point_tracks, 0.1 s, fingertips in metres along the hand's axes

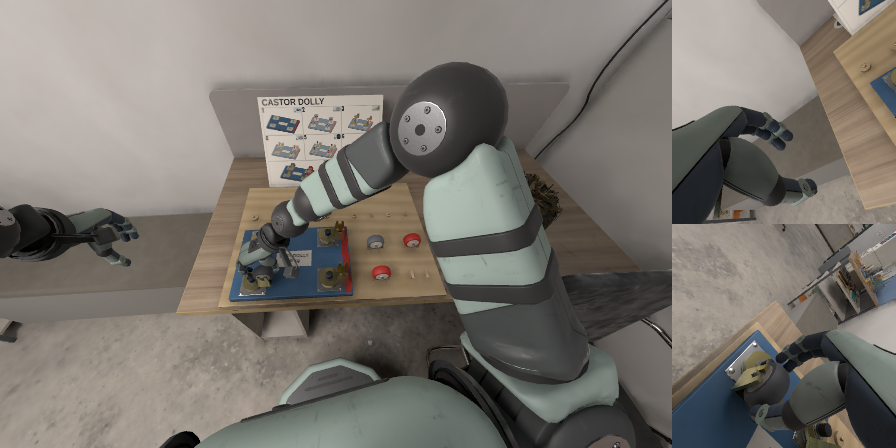R -180 114 545, 0 61 79, -100 5 -4, 49, tips 12 8 104, 20 70 105, 5 70 105, -8 36 47. L -375 42 401, 0 61 79, 39 73 -56, 45, tips 12 -10 105, 19 -68 105, 5 -68 106, -8 -34 55. Base. Camera 594, 0 -61 -79
0: (245.4, 243.0, 0.450)
1: (275.4, 268.9, 0.546)
2: (246.6, 270.7, 0.544)
3 thumb: (0.012, 0.008, 0.104)
4 index: (0.020, 0.070, 0.105)
5 middle: (0.005, 0.070, 0.105)
6 ring: (-0.008, 0.036, 0.047)
10: (60.6, 200.1, 0.306)
11: (123.0, 261.5, 0.382)
12: (128.0, 233.0, 0.419)
13 thumb: (0.012, -0.010, 0.105)
14 index: (0.019, -0.068, 0.105)
15 middle: (0.005, -0.068, 0.106)
16 ring: (-0.008, -0.034, 0.055)
base: (0.000, 0.000, 0.000)

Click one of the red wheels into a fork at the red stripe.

0: (246.5, 236.9, 0.434)
1: (279.3, 264.6, 0.530)
2: (245.4, 266.6, 0.527)
3 thumb: (0.012, 0.003, 0.105)
4 index: (0.020, 0.075, 0.105)
5 middle: (0.005, 0.075, 0.105)
6 ring: (-0.008, 0.034, 0.052)
10: (60.6, 200.1, 0.306)
11: (123.1, 261.6, 0.382)
12: (128.0, 232.9, 0.419)
13 thumb: (0.012, -0.010, 0.104)
14 index: (0.020, -0.068, 0.105)
